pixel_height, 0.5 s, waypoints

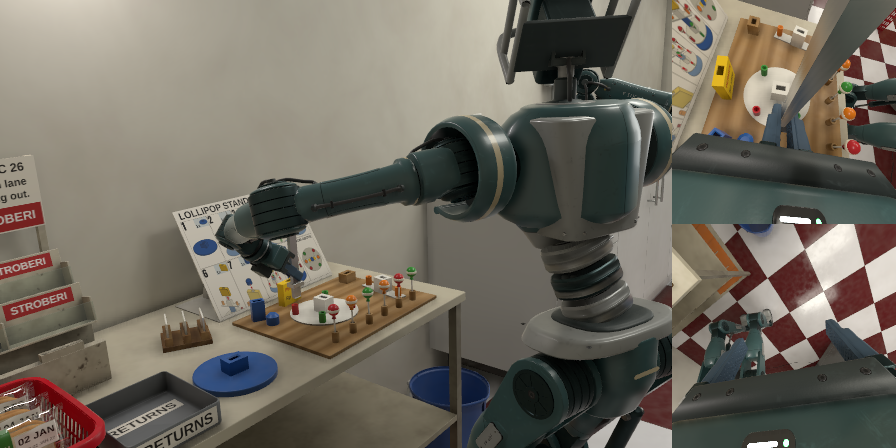R 620 247 1504, 0 100 0, 89 0 46, 110. L -121 431 1298, 53 66 53, 72 -1 -70, 9. Base. Camera 565, -1 24 97, 100 6 0

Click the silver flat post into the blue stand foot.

R581164318 L250307127500504499491 B500500500
